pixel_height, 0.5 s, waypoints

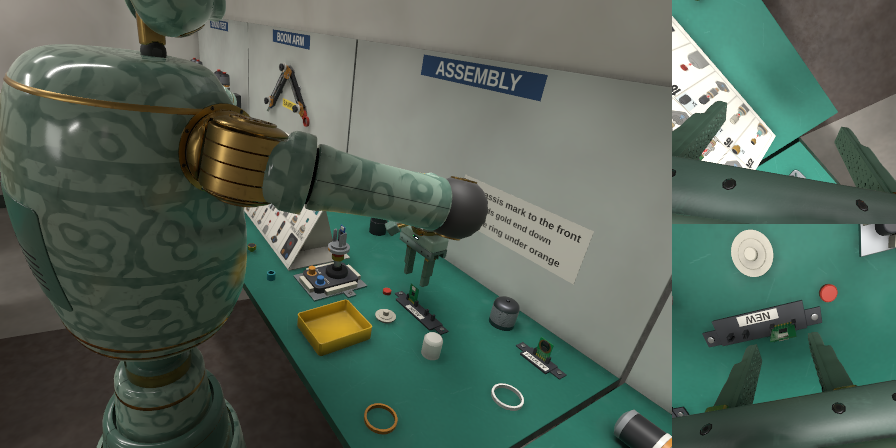R 233 535 855, 0 100 1, -50 -1 87, 48. L -311 443 1222, 0 100 0, -94 -1 35, 110. Base. Camera 623, 3 44 90, 100 -8 0

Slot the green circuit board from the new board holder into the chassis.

R414285055499500500500 L221170180 B500500500
